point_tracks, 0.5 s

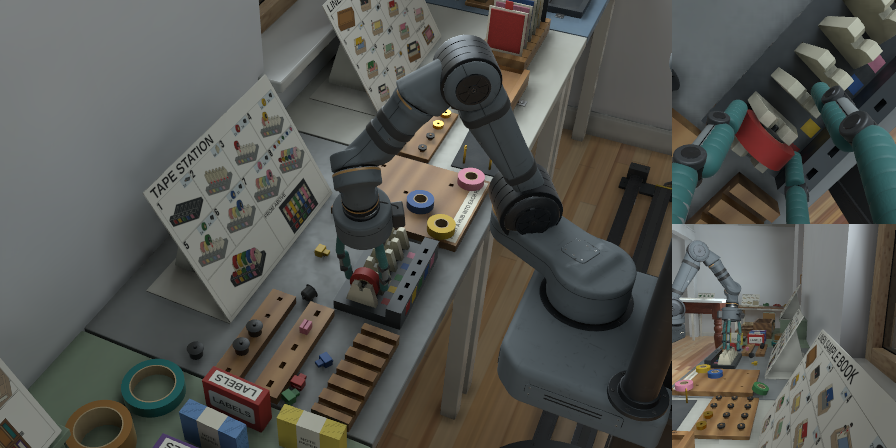R 65 86 1641, 11 58 80, 42 -76 49, 66. Base. Camera 1232, -1 -74 -67
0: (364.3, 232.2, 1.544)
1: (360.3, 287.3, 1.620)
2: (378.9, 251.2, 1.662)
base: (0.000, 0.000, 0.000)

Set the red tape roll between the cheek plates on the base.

0: (364.9, 231.1, 1.545)
1: (359.3, 289.5, 1.617)
2: (381.1, 247.1, 1.666)
